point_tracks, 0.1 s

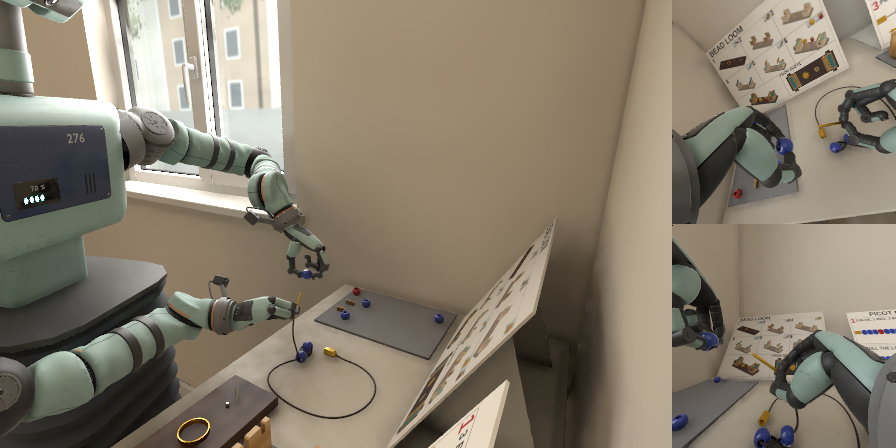R -71 167 689, 82 28 49, 57 -37 -74, 0, tips 15 31 90, 16 42 92, 6 38 53. L -59 113 758, -5 100 8, -97 -7 24, 10, tips 14 -24 91, 15 -55 92, 5 -37 56. Base. Camera 1242, 0 -96 -27
0: (234.8, 301.7, 0.629)
1: (293.9, 314.0, 0.696)
2: (299.2, 312.0, 0.681)
3: (0.015, 0.031, 0.090)
4: (0.016, 0.042, 0.092)
5: (0.006, 0.038, 0.053)
10: (308.5, 219.8, 0.748)
11: (299.2, 277.4, 0.762)
12: (312.9, 278.9, 0.755)
13: (0.014, -0.024, 0.091)
14: (0.015, -0.055, 0.092)
15: (0.005, -0.037, 0.056)
base: (0.000, 0.000, 0.000)

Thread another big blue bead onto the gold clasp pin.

0: (234.7, 301.6, 0.630)
1: (294.0, 313.9, 0.696)
2: (299.2, 311.9, 0.681)
3: (0.015, 0.041, 0.085)
4: (0.019, 0.031, 0.083)
10: (307.5, 217.6, 0.746)
11: (295.8, 276.5, 0.744)
12: (308.4, 277.9, 0.740)
13: (0.014, -0.026, 0.090)
14: (0.015, -0.052, 0.091)
